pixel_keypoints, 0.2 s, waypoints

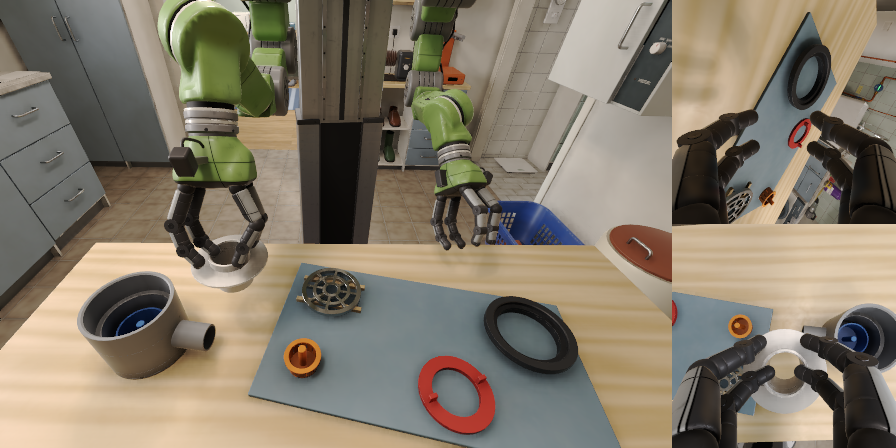R -150 38 404, -2 97 25, -100 -1 -2, 33, tips 18 -25 146, 18 25 147, -18 19 145, -18 -18 145. L 247 30 570, 10 98 -14, 38 -17 -91, 52, tips 19 34 146, 18 -34 146, -18 -35 146, -18 34 146. Base. Camera 468, 3 -79 -61

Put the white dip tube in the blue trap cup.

R335406486360547483324542493t500500501i500500500m500548500r500451500 L620431500646519495615526504t500500500i500500500m500500500r500501500 B500500500
